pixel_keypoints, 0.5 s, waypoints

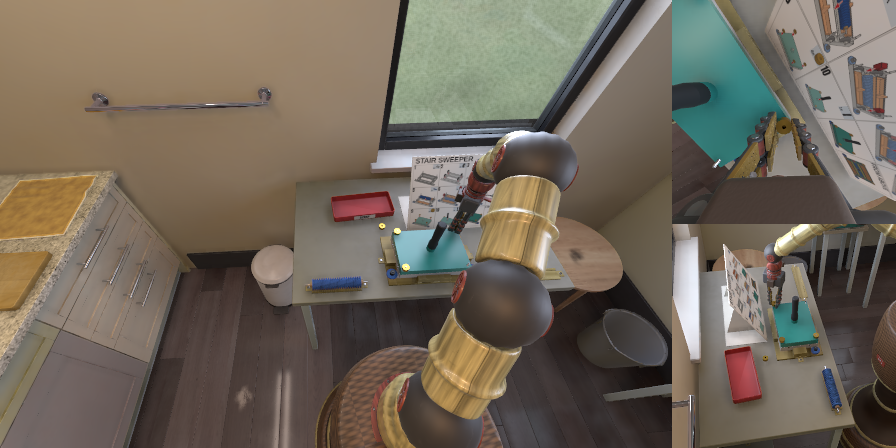R 451 4 1057, 0 60 80, 45 -72 54, 23. Base. Camera 951, 0 -60 -80

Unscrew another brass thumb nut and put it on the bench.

R630462479617498484619489478 B500500500
